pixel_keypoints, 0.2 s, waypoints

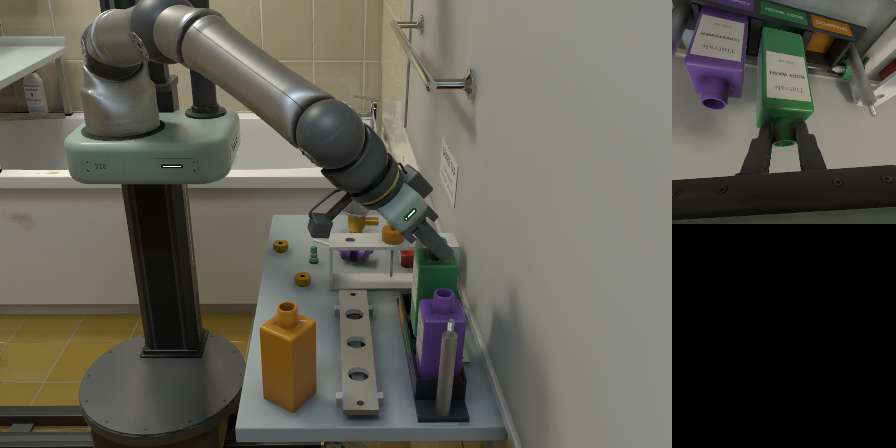R 131 28 846, 62 58 54, -35 -41 84, 24. Camera 572, 0 -90 -44

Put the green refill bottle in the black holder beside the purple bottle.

R545463508604553513590534504
